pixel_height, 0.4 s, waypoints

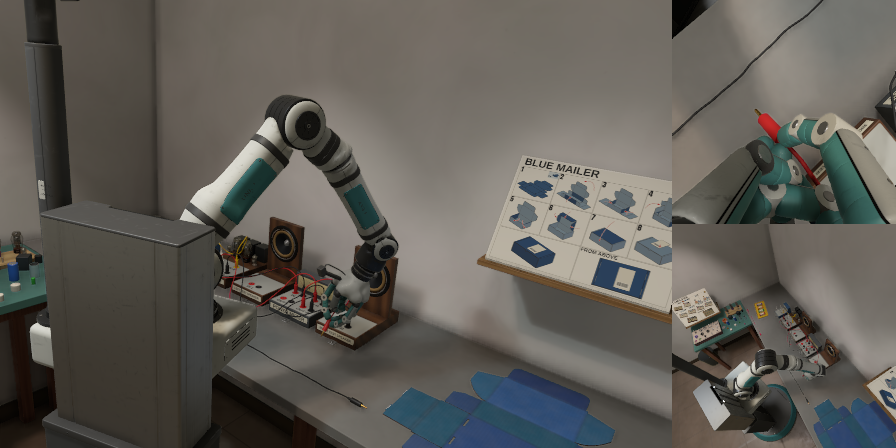R 47 648 1218, -42 90 6, 61 24 75, 21, tips 0 24 109, 7 -5 142, -16 -18 82, -6 5 142, -16 -5 147. Base. Camera 787, 3 30 95, 100 -9 0

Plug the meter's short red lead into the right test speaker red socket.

R335300162548518493499t500505491i490507492m503502511r510492492l501500499 B500500500
